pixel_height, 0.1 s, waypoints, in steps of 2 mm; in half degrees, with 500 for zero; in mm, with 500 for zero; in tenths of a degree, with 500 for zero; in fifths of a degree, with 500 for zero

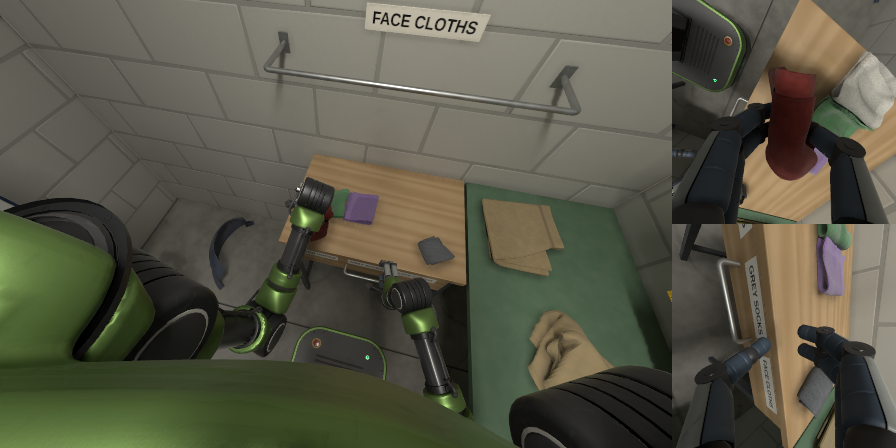R 159 772 260, -3 65 76, 16 -75 65, 29, tips 0 -23 145, 12 23 146, -12 22 147. L -65 682 420, -1 100 3, -21 -3 98, 10, tips 0 17 145, 12 -11 147, -12 -10 148. Base. Head 14 60. Camera 1637, 0 87 50, 100 0 0

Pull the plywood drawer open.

R375277413501498502495t500501500i500498500m500499500 L316216478500500500491t500482493i500514494m500516493 B501500500 E501500
